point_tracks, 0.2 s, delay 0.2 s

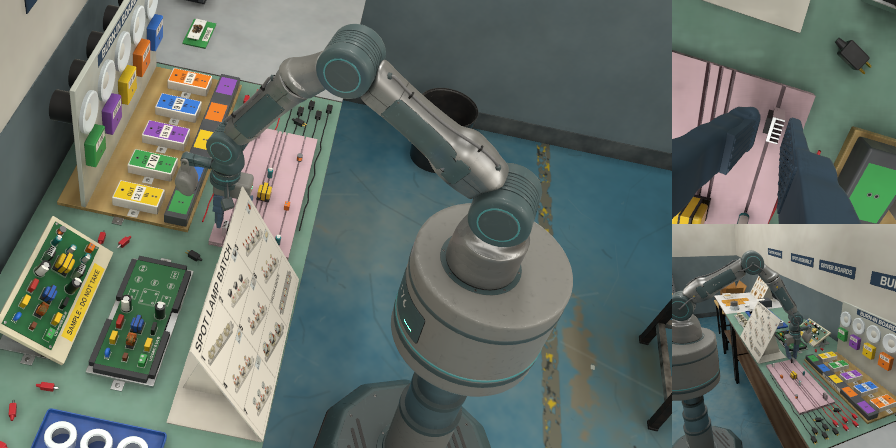R -264 -8 1977, -15 67 73, -98 -20 -1, 22. Base. Camera 1523, 15 -67 -73
0: (224.3, 183.1, 1.890)
1: (230.5, 221.3, 1.978)
2: (212.6, 217.6, 1.977)
base: (0.000, 0.000, 0.000)

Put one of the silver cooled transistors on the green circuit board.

0: (224.5, 190.7, 1.907)
1: (230.5, 228.3, 1.995)
2: (212.8, 224.6, 1.994)
